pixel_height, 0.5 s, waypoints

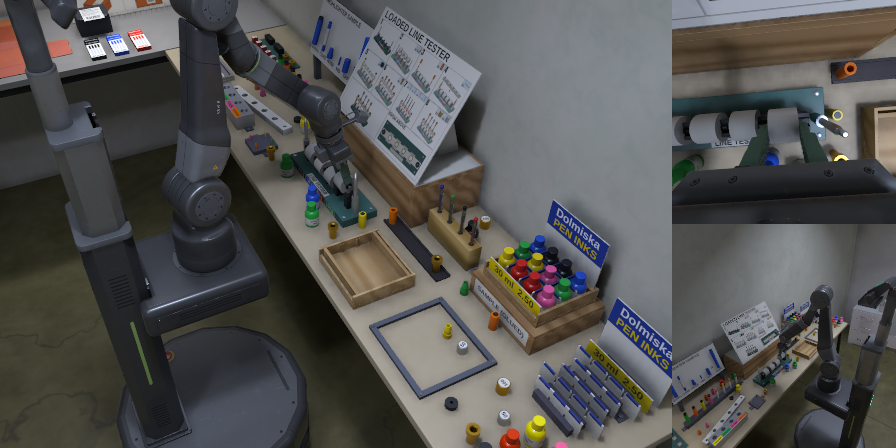R 11 981 1328, 23 97 12, 45 0 -89, 37. Base. Camera 1088, 0 65 76, 100 1 0

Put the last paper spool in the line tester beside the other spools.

R342177096500500500497 B500500500
